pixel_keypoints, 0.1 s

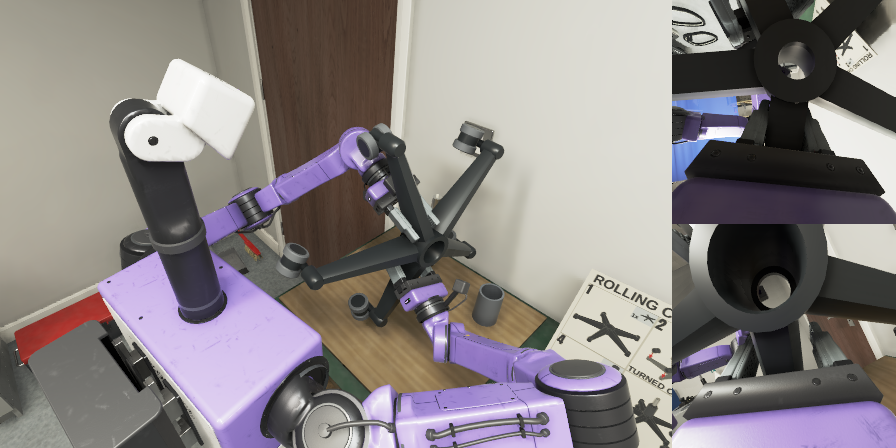R 142 64 886, -38 -82 43, 82 -8 57, 68. L 168 8 785, 59 78 -19, 81 -56 18, 41. Base. Camera 904, -3 -79 -62

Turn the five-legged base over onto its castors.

R588615498554543511570540485 L546432495594492495574514498 B500500500
